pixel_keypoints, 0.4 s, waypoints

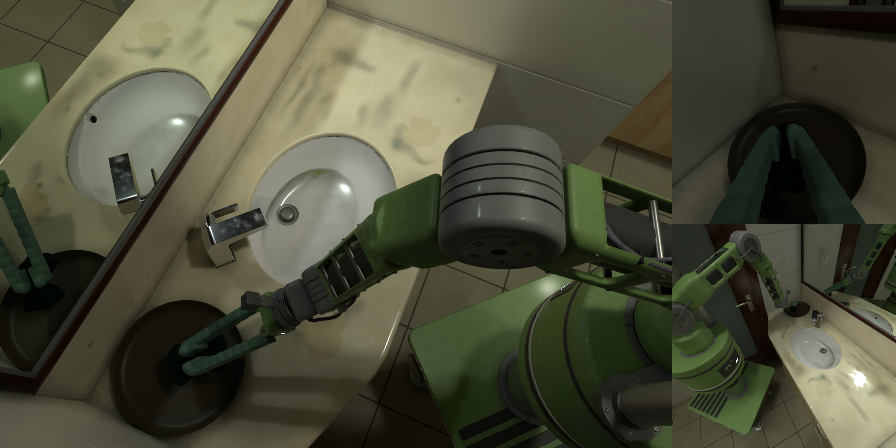R -264 248 887, -80 47 37, -33 -87 37, 9. Camera 1824, 3 -40 -92

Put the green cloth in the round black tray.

R381668552339711549336694546
